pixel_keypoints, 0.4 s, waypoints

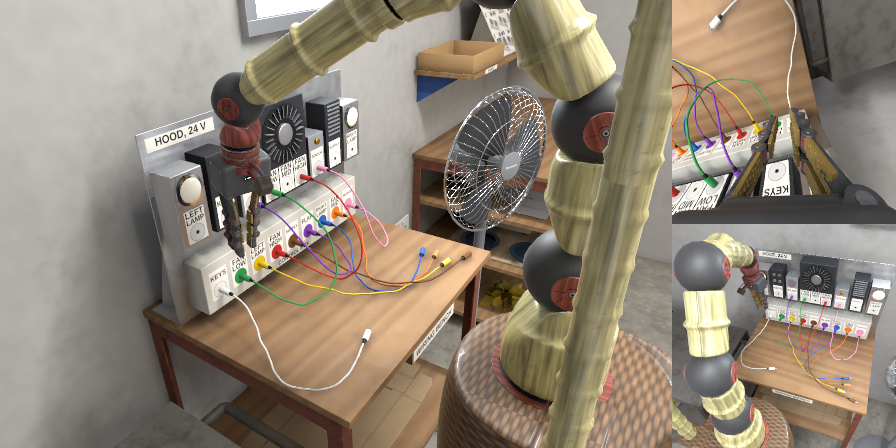R -172 30 948, -8 80 59, -79 31 -52, 19. Camera 679, -4 -88 -47

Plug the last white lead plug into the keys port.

R441430480456510477435516486
